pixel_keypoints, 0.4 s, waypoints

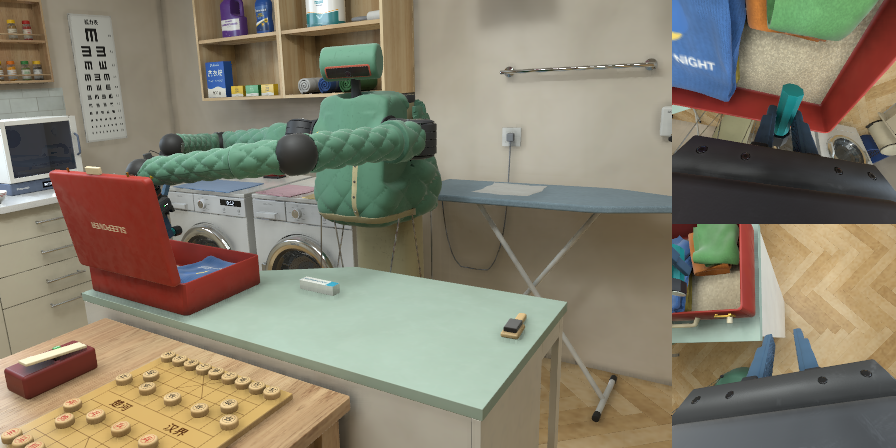R -628 -84 2048, -17 96 -23, -90 -6 43, 27. L -530 29 1812, 22 86 46, -82 -10 57, 21. Base. Camera 1375, -5 -97 -24

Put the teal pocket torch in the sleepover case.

R331416500 L320494510330542508337543511 B500500500
